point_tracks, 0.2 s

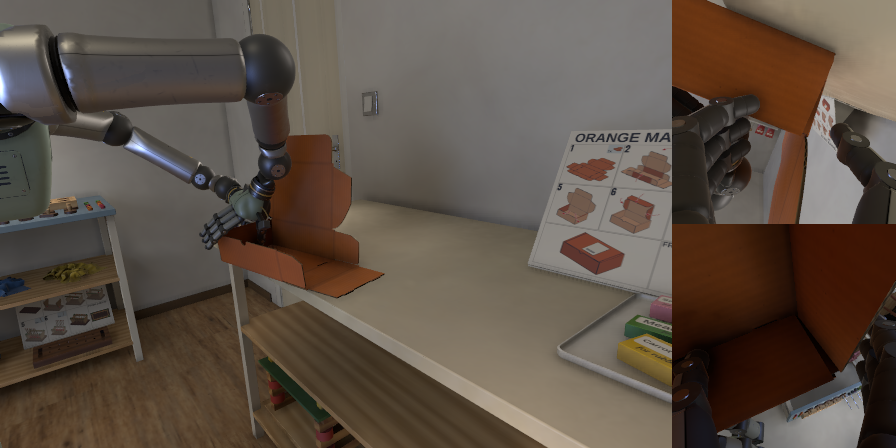R -255 42 1046, -49 78 40, -73 -12 -67, 126, tips 0 -77 144, 23 74 147, 0 74 147, -23 74 146. L -199 -15 1133, 60 41 -69, 73 8 68, 71, tips 0 51 145, 23 -29 144, 0 -37 146, -23 -38 146. Base. Camera 326, -7 -97 -24
0: (253.6, 201.6, 0.998)
1: (258.7, 242.0, 1.095)
2: (206.8, 236.8, 0.996)
3: (0.000, -0.077, 0.144)
4: (0.023, 0.074, 0.147)
5: (0.000, 0.074, 0.147)
6: (-0.023, 0.074, 0.146)
10: (242.5, 201.0, 1.215)
11: (275.7, 219.1, 1.164)
12: (247.6, 216.0, 1.102)
13: (0.000, 0.051, 0.145)
14: (0.023, -0.029, 0.144)
15: (0.000, -0.037, 0.146)
16: (-0.023, -0.038, 0.146)
base: (0.000, 0.000, 0.000)

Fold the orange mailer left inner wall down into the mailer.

0: (251.9, 201.0, 1.002)
1: (256.8, 241.1, 1.100)
2: (205.2, 236.1, 1.000)
3: (0.000, -0.075, 0.145)
4: (0.023, 0.074, 0.146)
6: (-0.023, 0.075, 0.146)
10: (243.2, 201.5, 1.213)
11: (276.6, 219.6, 1.162)
12: (248.6, 216.5, 1.100)
13: (0.000, 0.050, 0.145)
14: (0.023, -0.031, 0.145)
16: (-0.023, -0.037, 0.146)
